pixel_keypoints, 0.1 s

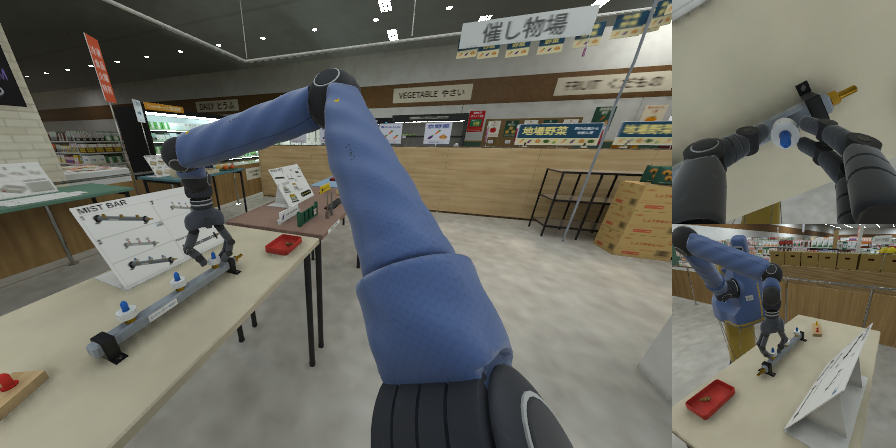R -419 114 763, 0 94 35, 76 -22 61, 37, tips 0 -31 177, 15 29 178, -15 29 178. Camera 466, 0 -93 -35

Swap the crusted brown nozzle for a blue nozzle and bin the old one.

R370499500366553495387543504t500500500i500500500m500499500
